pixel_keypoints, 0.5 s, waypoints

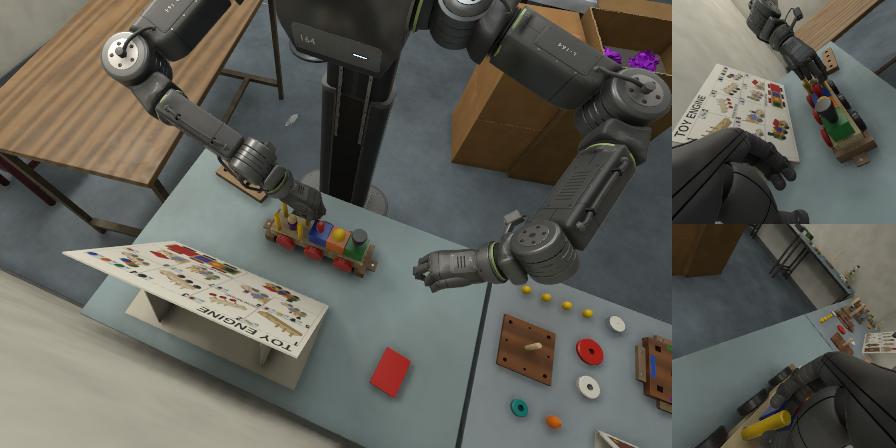R -68 -28 788, -6 49 87, 99 14 -1, 20, tips 13 23 105, 20 55 106, 5 56 106, -8 34 54, -18 33 48. L 184 95 634, -6 45 89, 99 12 1, 26, tips 13 -20 104, 20 -59 105, 6 -59 105, -8 -34 56, -18 -33 50. Base. Camera 801, 6 -46 -89

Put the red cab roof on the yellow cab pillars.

R456417452450465459470469458t500500500i500500500m500500500r500500501l501499502 L618567515612588528569607495t500523500i500476500m500477500l500500498 B499500500
